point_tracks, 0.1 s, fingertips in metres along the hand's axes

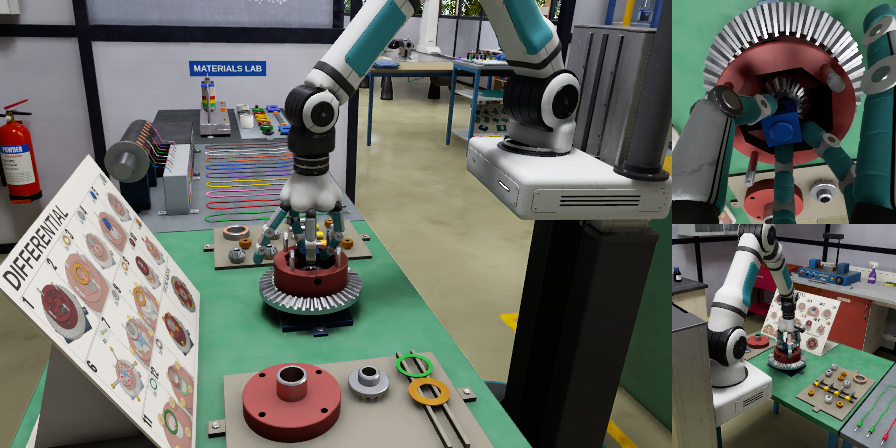R -45 47 968, -2 92 40, 62 33 -72, 29, tips 0 -23 147, 92 -30 144, 13 18 147, -13 18 146, -90 -30 145. Base. Camera 513, 2 -93 -37
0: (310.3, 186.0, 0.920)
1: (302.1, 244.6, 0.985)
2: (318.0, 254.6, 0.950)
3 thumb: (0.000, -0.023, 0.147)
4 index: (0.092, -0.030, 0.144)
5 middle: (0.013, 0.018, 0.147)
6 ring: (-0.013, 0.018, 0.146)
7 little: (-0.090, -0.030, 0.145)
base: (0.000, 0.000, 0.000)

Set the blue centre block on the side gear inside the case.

0: (310.9, 191.4, 0.922)
1: (305.2, 250.2, 0.984)
2: (315.9, 257.7, 0.960)
3 thumb: (0.000, -0.016, 0.144)
5 middle: (0.009, 0.012, 0.144)
6 ring: (-0.009, 0.013, 0.144)
7 little: (-0.090, -0.029, 0.144)
